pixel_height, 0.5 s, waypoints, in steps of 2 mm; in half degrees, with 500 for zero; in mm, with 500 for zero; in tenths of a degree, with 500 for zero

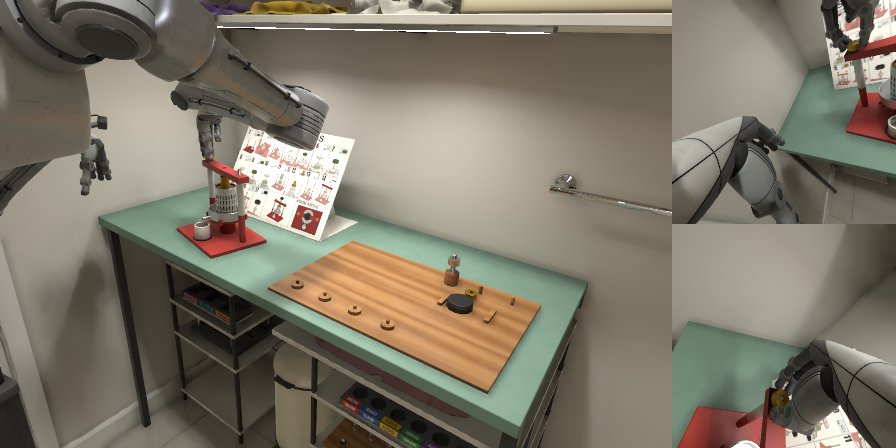R -344 303 1206, 1 100 -1, -32 1 95, 23, tips 15 30 134, 26 70 135, 7 69 135, -11 47 60. L -571 338 1029, 0 100 0, 17 0 -99, 104, tips 9 10 133, 25 -112 135, 6 -113 135, -11 -113 131. Base. Camera 1370, 1 38 92, 100 -3 0

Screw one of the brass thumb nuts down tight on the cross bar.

R208152534499379501499t500500500i500501500m500501499r500500500 L096181516500500500500 B500501500
